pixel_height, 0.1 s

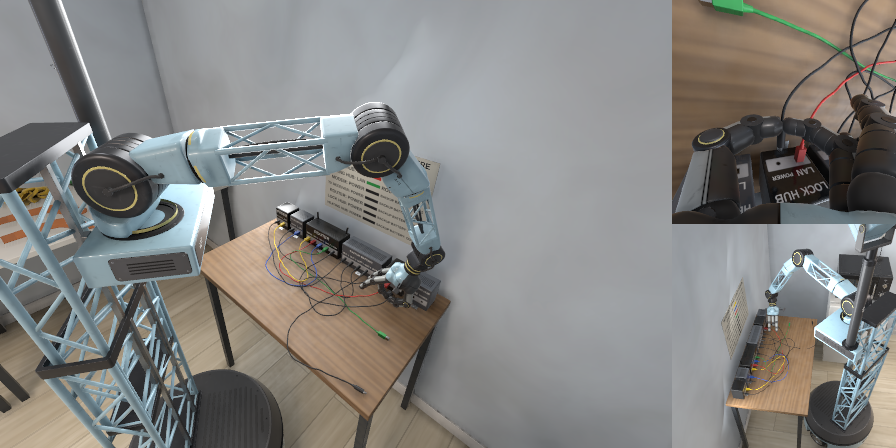R 229 836 782, -31 94 13, -76 -33 56, 0, tips 0 -14 158, 30 95 176, 0 7 160, -30 94 176. Base. Camera 881, 3 55 83, 100 -5 0

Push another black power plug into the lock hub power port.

R390294043499498500500t500505498i500500500m500492496r500500500 B500500500
